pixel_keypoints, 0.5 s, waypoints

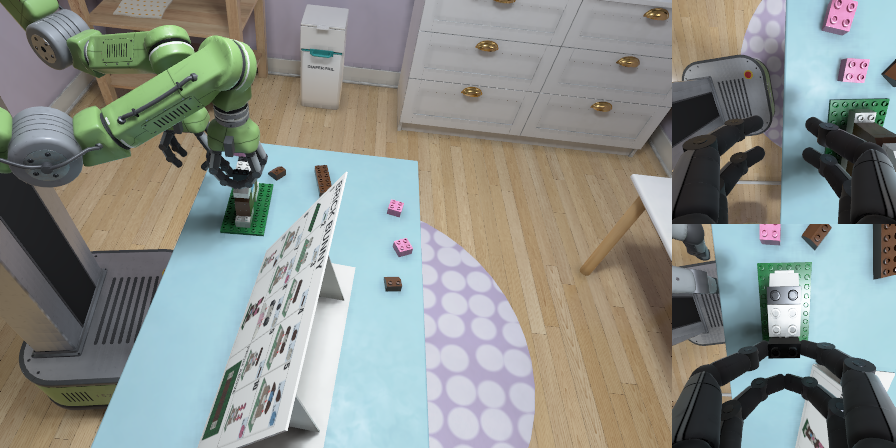R -196 -91 917, -8 65 76, 100 8 4, 24, tips 18 -20 145, 18 21 146, -18 5 140, -18 -5 140. L -318 -148 1015, -7 66 75, 99 11 -1, 43, tips 18 29 147, 18 -29 147, -18 -29 146, -18 29 146. Base. Camera 1498, 7 -66 -75

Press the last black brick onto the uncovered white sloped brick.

R399364509397433509411435508t500535481i500453470m500472481r500528481 L348333500370403500345398500t500500500m500500500r500500500 B500500500
